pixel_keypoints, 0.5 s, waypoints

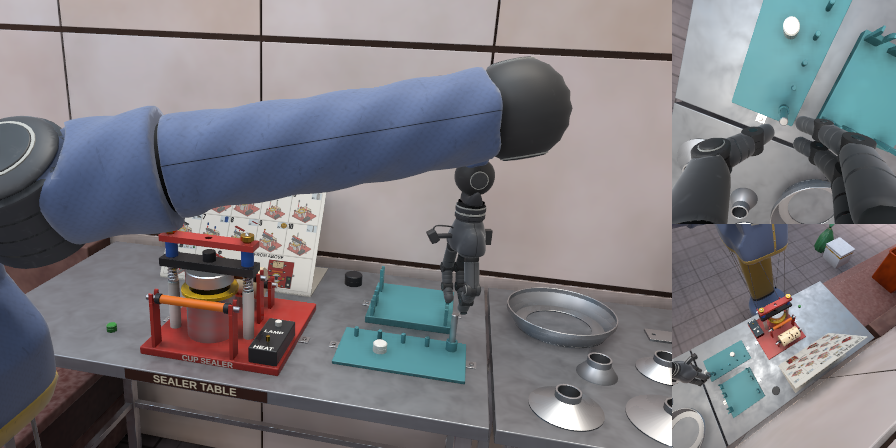R 259 156 1224, -4 95 32, -12 -32 94, 26, tips 0 -24 177, 15 24 178, -15 24 178. Base. Camera 659, 4 -95 -32

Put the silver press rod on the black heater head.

R626555509623640512617626507t500502500i500496500m500496500 B500500500
